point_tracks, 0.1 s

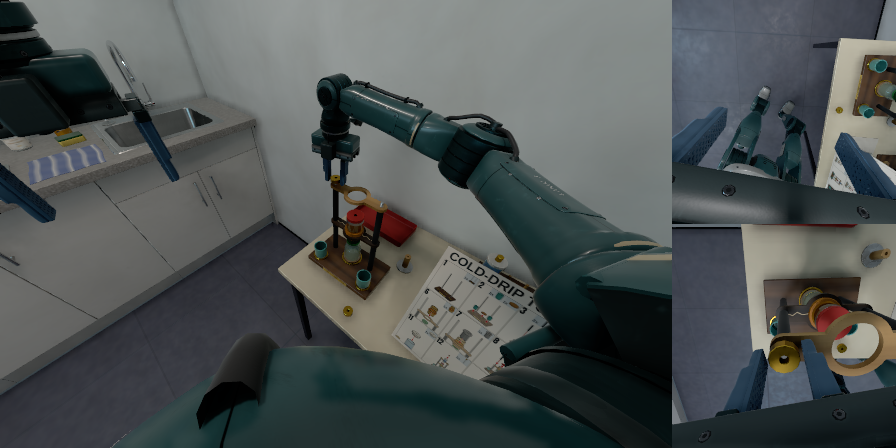R -1 -126 614, 0 71 70, 88 34 -35, 36. L -258 -42 257, 0 70 71, 79 -44 43, 110. Base. Head -18 45. Camera 666, 0 -71 -71
0: (334.4, 133.6, 0.530)
1: (325.9, 174.4, 0.624)
2: (343.7, 179.8, 0.604)
10: (-1.3, 57.9, 0.172)
11: (172.7, 167.6, 0.285)
12: (32.5, 209.6, 0.229)
base: (0.000, 0.000, 0.000)
head: (-0.321, 0.785)

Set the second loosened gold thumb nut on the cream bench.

0: (334.6, 133.5, 0.530)
1: (329.1, 172.5, 0.630)
2: (340.8, 181.7, 0.598)
10: (-1.2, 58.1, 0.172)
11: (172.7, 167.8, 0.285)
12: (32.6, 209.7, 0.229)
head: (-0.322, 0.783)
